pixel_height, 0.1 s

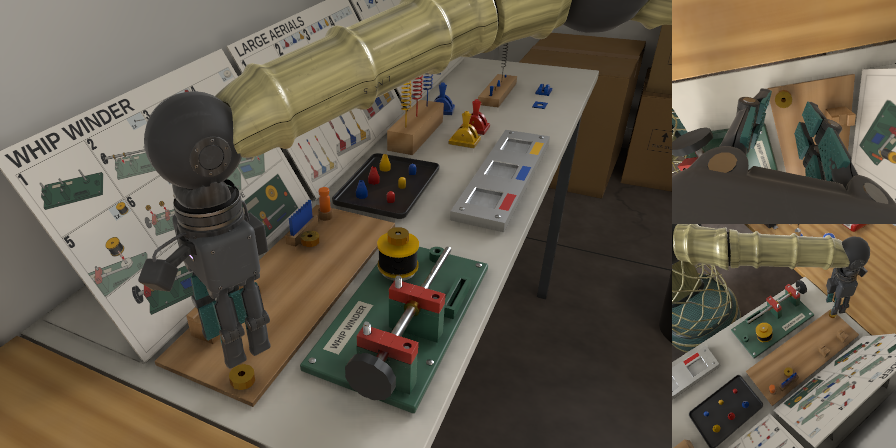R -137 447 477, 0 100 0, -58 1 81, 44. Camera 537, -3 55 84, 100 5 0

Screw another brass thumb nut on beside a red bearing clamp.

R233331089500499501500
